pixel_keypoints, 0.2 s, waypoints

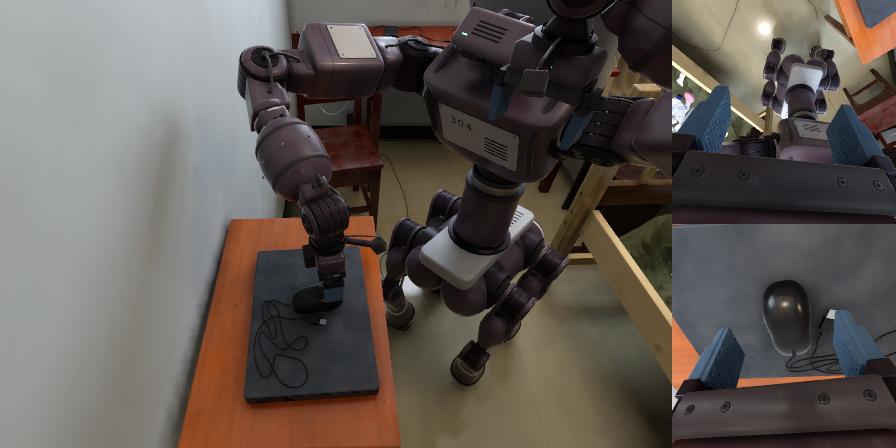R -14 110 860, 3 71 70, 19 68 -70, 88. L 272 -141 566, 1 71 70, -69 -50 52, 94. Camera 787, -1 -71 -70

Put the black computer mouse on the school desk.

R490520501488551500497610500 L728210500
